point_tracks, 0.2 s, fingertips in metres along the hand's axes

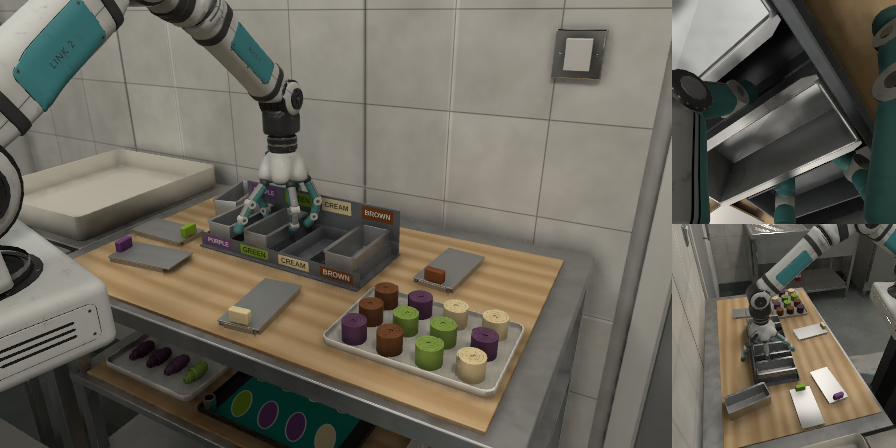R -104 -6 1144, 1 94 33, 84 17 -52, 73, tips 0 -45 146, 93 -30 143, 26 36 147, -25 36 147, -105 -34 135. Base. Camera 492, -2 -92 -39
0: (282.3, 163.7, 1.105)
1: (267.5, 216.5, 1.168)
2: (302.8, 224.0, 1.120)
3 thumb: (0.000, -0.045, 0.146)
4 index: (0.093, -0.030, 0.143)
5 middle: (0.026, 0.036, 0.147)
6 ring: (-0.025, 0.036, 0.147)
7 little: (-0.105, -0.034, 0.135)
base: (0.000, 0.000, 0.000)

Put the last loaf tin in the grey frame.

0: (282.4, 163.7, 1.105)
1: (265.9, 216.1, 1.171)
2: (304.5, 224.4, 1.118)
3 thumb: (0.000, -0.048, 0.147)
4 index: (0.108, -0.035, 0.132)
5 middle: (0.028, 0.039, 0.147)
6 ring: (-0.028, 0.040, 0.147)
7 little: (-0.111, -0.036, 0.131)
